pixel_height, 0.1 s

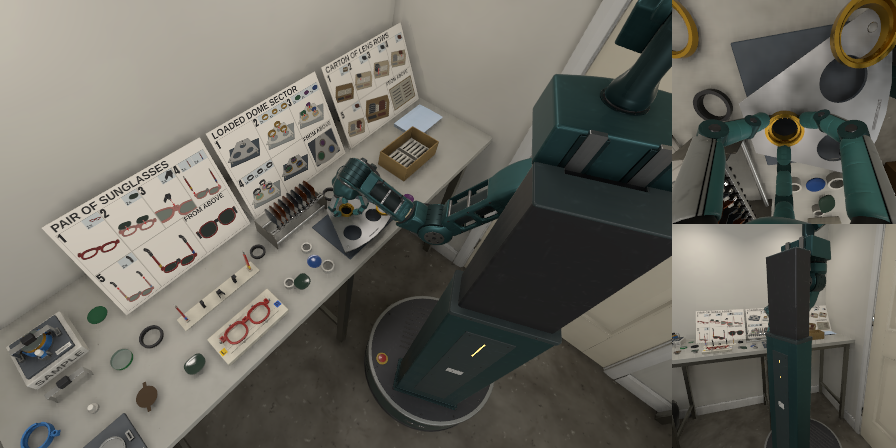R 50 913 699, 0 100 0, 13 0 -99, 42, tips 0 -28 152, 26 15 152, -26 15 152. Base. Camera 965, 2 82 57, 100 -2 0

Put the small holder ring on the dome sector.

R346207050500500500487t500499500i501500500m499500500 B500500500
